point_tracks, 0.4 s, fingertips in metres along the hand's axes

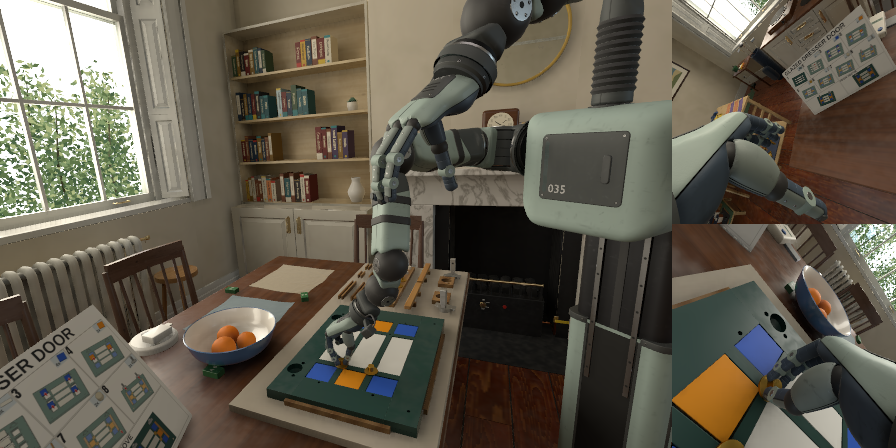R 11 308 804, 5 98 21, -91 -4 40, 5, tips 12 28 104, 20 44 105, 5 48 105, -8 36 47. L 90 -41 393, 6 97 23, 90 -15 42, 81, tips 13 10 103, 18 -89 104, 3 -89 105, -11 -90 102. Base. Camera 539, -6 -97 -23
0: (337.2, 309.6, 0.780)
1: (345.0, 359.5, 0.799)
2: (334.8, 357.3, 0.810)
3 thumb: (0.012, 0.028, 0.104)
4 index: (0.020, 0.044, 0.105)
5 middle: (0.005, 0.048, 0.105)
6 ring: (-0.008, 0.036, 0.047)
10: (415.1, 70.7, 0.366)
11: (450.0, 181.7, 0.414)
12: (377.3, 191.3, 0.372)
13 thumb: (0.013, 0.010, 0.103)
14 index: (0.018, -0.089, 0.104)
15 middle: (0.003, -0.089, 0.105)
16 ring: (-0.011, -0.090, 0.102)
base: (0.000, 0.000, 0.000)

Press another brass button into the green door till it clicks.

0: (338.3, 315.9, 0.783)
1: (345.4, 365.3, 0.803)
2: (337.4, 363.6, 0.812)
3 thumb: (0.014, 0.043, 0.100)
4 index: (0.018, 0.038, 0.103)
5 middle: (0.005, 0.042, 0.102)
10: (414.4, 71.3, 0.365)
11: (449.6, 182.3, 0.414)
12: (376.7, 192.0, 0.372)
